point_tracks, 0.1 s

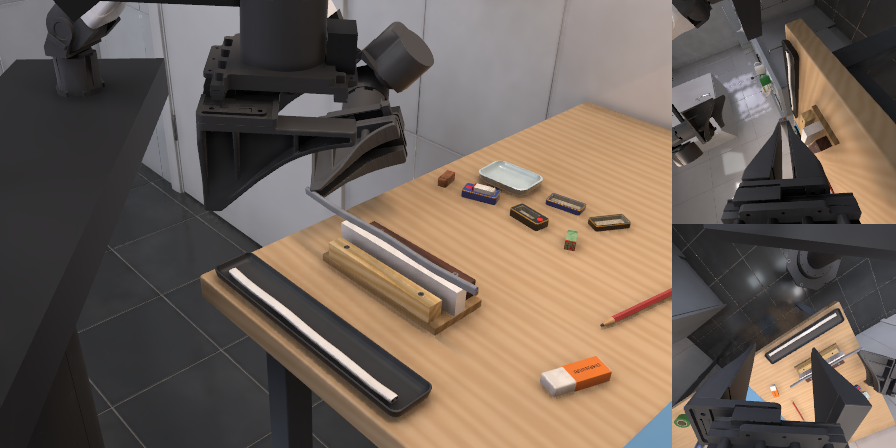R -86 -41 541, -7 82 56, -2 -56 83, 75. L -20 -41 831, -10 70 -70, 27 70 66, 9. Camera 474, 0 -85 -53
0: (214.6, 5.8, 0.474)
1: (211.1, 201.9, 0.502)
2: (225.5, 137.0, 0.581)
10: (328.8, 122.2, 0.915)
11: (321.0, 195.8, 0.840)
12: (313.7, 177.3, 0.822)

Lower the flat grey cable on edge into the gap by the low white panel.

0: (214.4, 5.8, 0.474)
1: (210.9, 202.0, 0.502)
2: (225.3, 137.1, 0.581)
10: (330.5, 121.9, 0.914)
11: (321.8, 192.7, 0.836)
12: (316.7, 179.8, 0.823)
